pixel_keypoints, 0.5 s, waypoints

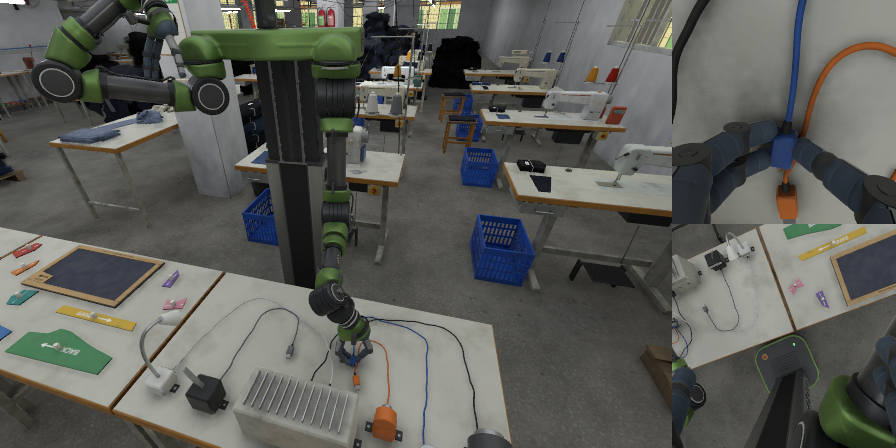R -475 -422 852, -5 95 31, -85 -21 48, 126, tips 0 -75 146, 12 74 147, -12 74 147. L 51 392 897, 1 88 47, 100 1 -5, 11, tips 0 14 144, 12 -14 147, -12 -15 146. Base. Camera 1646, -2 -83 -56

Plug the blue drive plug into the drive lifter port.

R325200499 L494633445496681450489679451t500466478i500530484m500529485 B500500499
